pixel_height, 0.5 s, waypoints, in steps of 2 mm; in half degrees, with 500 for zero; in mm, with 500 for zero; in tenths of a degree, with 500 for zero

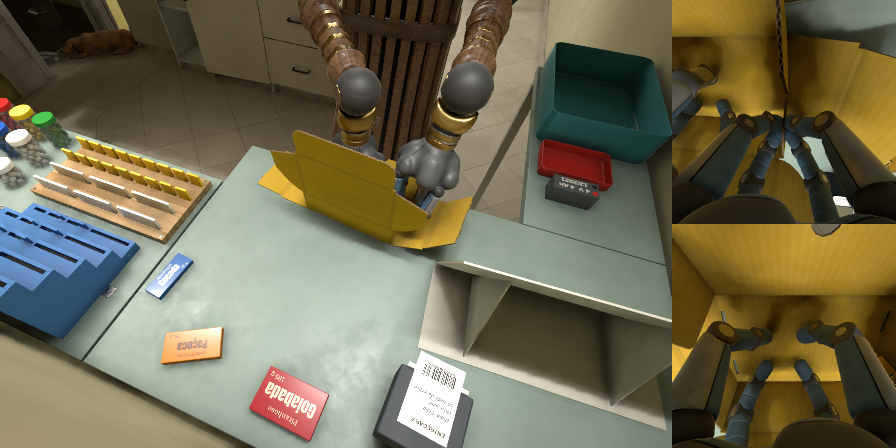R 42 642 538, 0 100 -1, 29 -1 -96, 50, tips 0 -34 179, 36 0 179, 0 36 179, -37 0 179. L 154 600 451, -23 95 -20, 93 28 25, 6, tips 0 13 178, 12 -1 179, 1 -13 179, -12 1 178. Base. Camera 1463, 1 82 58, 100 -1 0

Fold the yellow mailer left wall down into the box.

R350196406499500499511t500491503i502501502m500502501r499501502 L403212428496499502494t500496498i491501495m499508496r505499498 B500500500
